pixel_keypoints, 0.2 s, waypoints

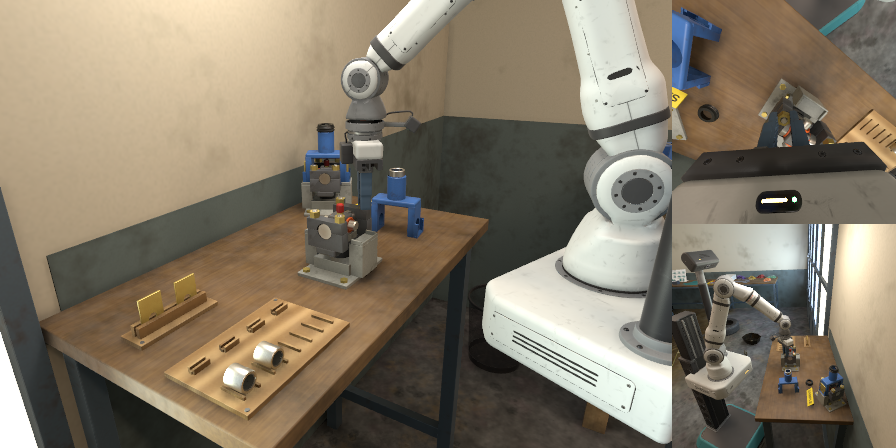R 54 -43 888, 2 93 36, 10 35 -93, 16. Base. Camera 407, -2 -93 -36

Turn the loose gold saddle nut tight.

R528372501526460506529471495 B500500500
